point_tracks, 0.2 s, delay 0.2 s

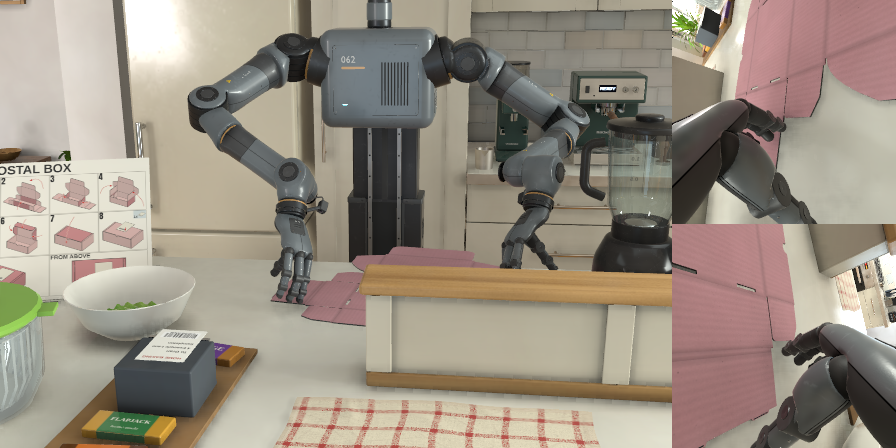R -104 121 1640, -37 90 21, 40 37 -84, 96, tips 17 -13 122, 29 106 123, 6 107 125, -18 107 121. L 405 106 1663, 31 95 0, 85 -28 44, 96, tips 17 13 122, 29 -106 123, 6 -107 125, -18 -107 121. Base. Camera 1515, -2 -96 -27
0: (305.6, 229.3, 1.614)
1: (274.5, 270.3, 1.689)
2: (294.3, 294.6, 1.591)
3: (0.017, -0.013, 0.122)
4: (0.029, 0.106, 0.123)
5: (0.006, 0.107, 0.125)
6: (-0.018, 0.107, 0.121)
10: (512.1, 219.2, 1.664)
11: (550.7, 265.7, 1.689)
12: (509.1, 282.9, 1.637)
13: (0.017, 0.013, 0.122)
14: (0.029, -0.106, 0.123)
15: (0.006, -0.107, 0.125)
16: (-0.018, -0.107, 0.121)
base: (0.000, 0.000, 0.000)

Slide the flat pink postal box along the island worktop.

0: (305.7, 236.4, 1.617)
1: (274.7, 277.2, 1.691)
2: (294.5, 301.7, 1.594)
4: (0.030, 0.106, 0.124)
10: (511.5, 226.5, 1.667)
11: (550.0, 272.7, 1.693)
12: (508.5, 290.1, 1.641)
